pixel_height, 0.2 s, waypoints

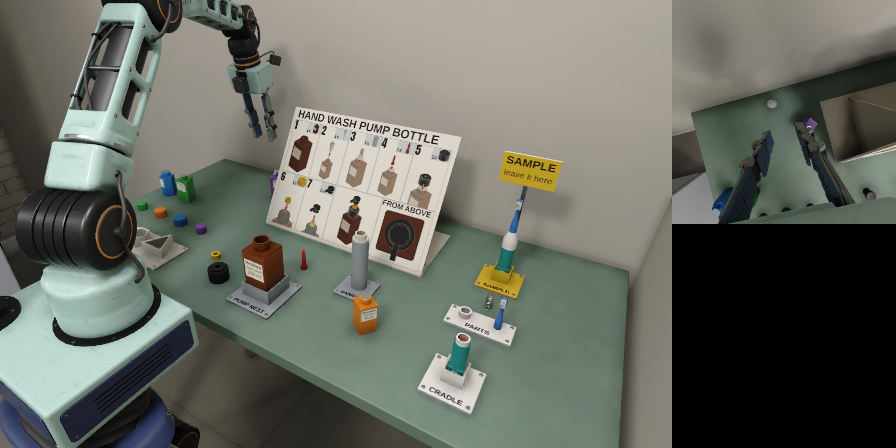R -194 381 1129, 11 98 17, 85 0 -53, 40. Base. Camera 563, 0 51 86, 100 0 0

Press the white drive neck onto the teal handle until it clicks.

R269129167502499499500
